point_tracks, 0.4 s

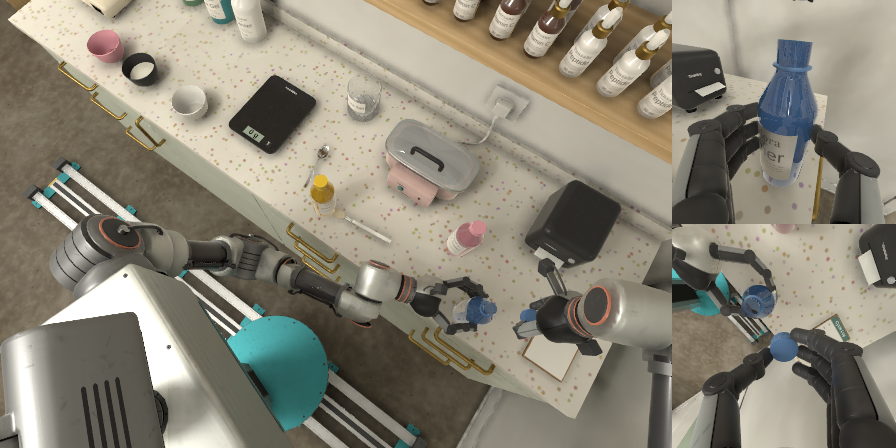R 367 180 685, 2 30 95, 93 -37 9, 24, tips 0 -21 144, 23 16 146, 0 21 147, -23 16 145. L 307 193 830, 95 30 7, -27 92 -28, 52, tips 0 37 145, 23 -33 147, 0 -33 146, -23 -34 147. Base. Camera 938, -2 -30 -95
0: (572.1, 316.6, 0.570)
1: (523.4, 325.0, 0.683)
2: (544.4, 315.6, 0.687)
3: (0.000, -0.021, 0.144)
4: (0.023, 0.016, 0.146)
5: (0.000, 0.021, 0.147)
6: (-0.023, 0.016, 0.145)
10: (421.7, 293.5, 0.822)
11: (469.1, 325.0, 0.820)
12: (474.6, 293.3, 0.840)
13: (0.000, 0.037, 0.145)
14: (0.023, -0.033, 0.147)
15: (0.000, -0.033, 0.146)
16: (-0.023, -0.034, 0.147)
base: (0.000, 0.000, 0.000)

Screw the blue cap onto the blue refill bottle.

0: (543.5, 302.9, 0.579)
1: (507.4, 315.7, 0.690)
2: (512.7, 301.8, 0.697)
3: (0.000, -0.013, 0.142)
4: (0.023, 0.013, 0.145)
5: (0.000, 0.012, 0.144)
6: (-0.023, 0.015, 0.145)
10: (421.7, 293.4, 0.822)
11: (469.7, 321.7, 0.822)
12: (474.0, 296.4, 0.838)
13: (0.000, 0.009, 0.137)
14: (0.023, -0.017, 0.144)
15: (0.000, -0.017, 0.143)
16: (-0.023, -0.018, 0.144)
